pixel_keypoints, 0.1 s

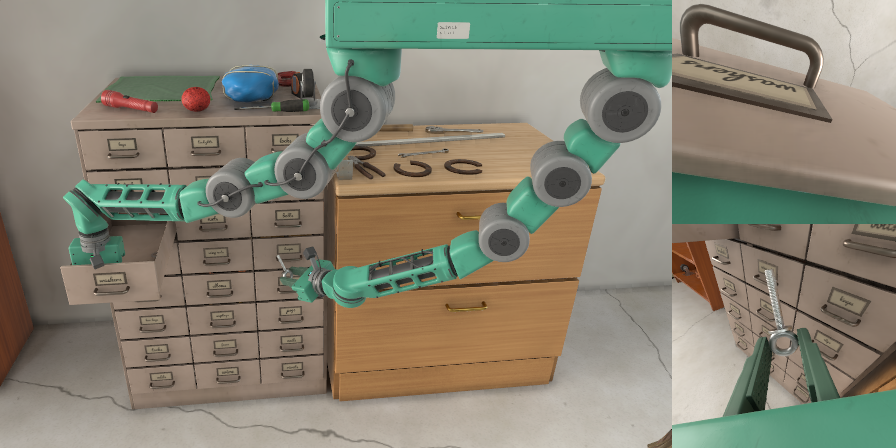R -132 139 1508, -69 -5 72, 59 -61 52, 30. L -564 165 1372, -1 89 45, -99 5 -12, 23. Base. Camera 1416, 1 -89 -45

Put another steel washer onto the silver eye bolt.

R480583500445582502455568498 L262532498263596498278595498
